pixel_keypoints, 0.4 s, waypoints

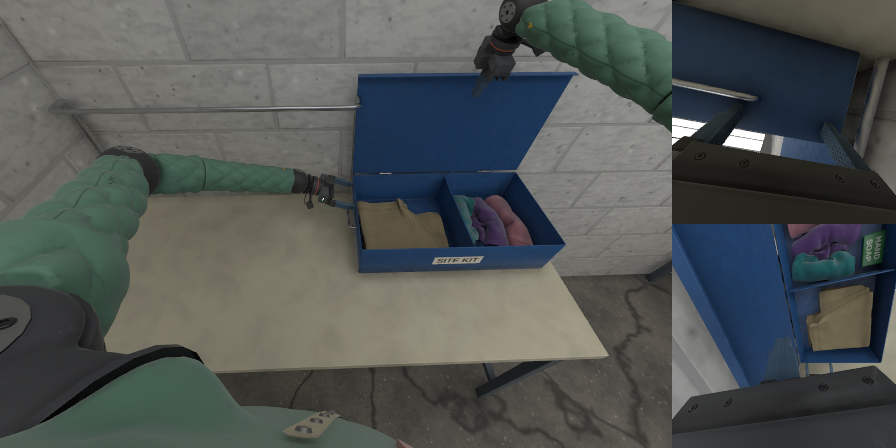R 398 -373 797, -1 43 90, 4 90 -43, 0. L 53 -108 1065, 93 21 29, -3 -76 64, 110. Base. Head 20 49. Camera 858, 0 -65 -76

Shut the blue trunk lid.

R662238500 L489445498518437501521476494 B500500500
